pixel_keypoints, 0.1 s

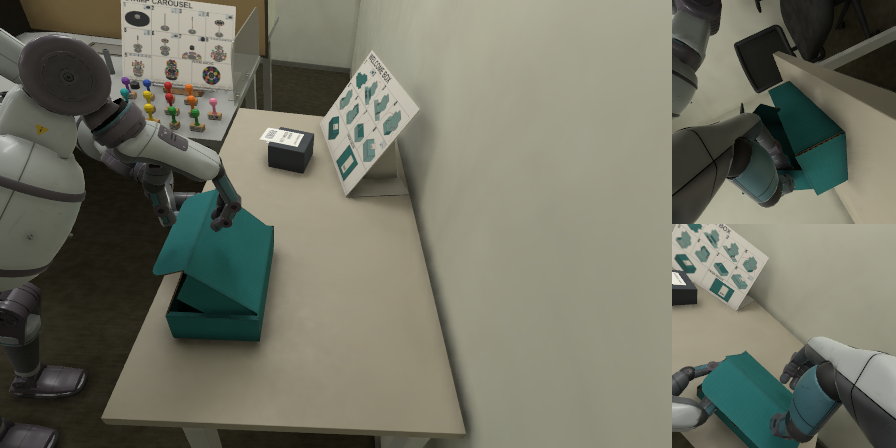R -232 -14 597, -16 75 64, 96 -1 26, 51, tips 21 22 153, 30 94 154, 6 94 154. L -235 -15 764, 96 19 20, -2 -68 74, 0, tips 23 -42 152, 30 -59 154, 6 -61 154. Base. Camera 1384, 11 -73 -67

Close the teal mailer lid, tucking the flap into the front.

R364390552342477550388483546t500499500i500500500m500500500 L326471501388484502386494502t505477492i499518491m500504498 B500500500
